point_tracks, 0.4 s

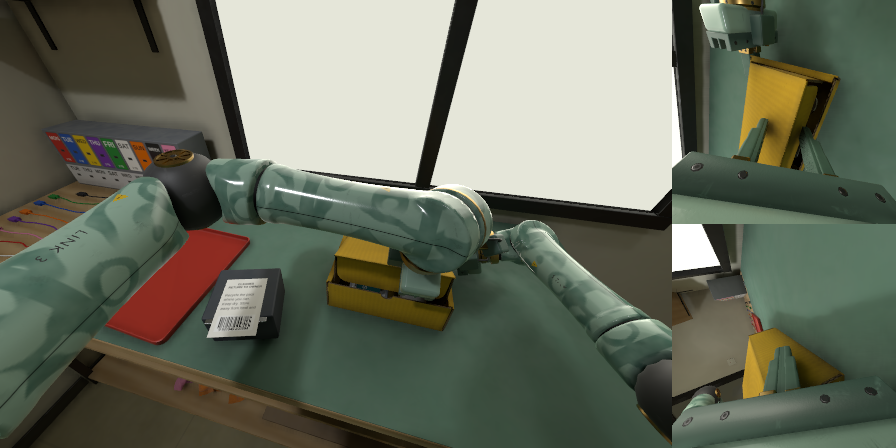R 193 71 584, -90 16 40, 37 78 51, 0. L 133 83 448, 12 38 91, -20 91 -36, 45. Base. Head 14 38. Camera 458, 0 -79 -62
0: (477.0, 247.5, 0.536)
1: (417.5, 250.7, 0.579)
2: (419.2, 256.8, 0.589)
10: (423.1, 250.8, 0.338)
11: (407.9, 288.3, 0.437)
12: (411.5, 252.7, 0.460)
base: (0.000, 0.000, 0.000)
head: (0.245, 0.664)

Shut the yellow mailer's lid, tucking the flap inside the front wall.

0: (476.6, 247.7, 0.536)
1: (417.3, 250.9, 0.579)
2: (419.0, 257.1, 0.589)
10: (420.6, 260.1, 0.346)
11: (406.4, 292.9, 0.447)
12: (409.9, 258.2, 0.468)
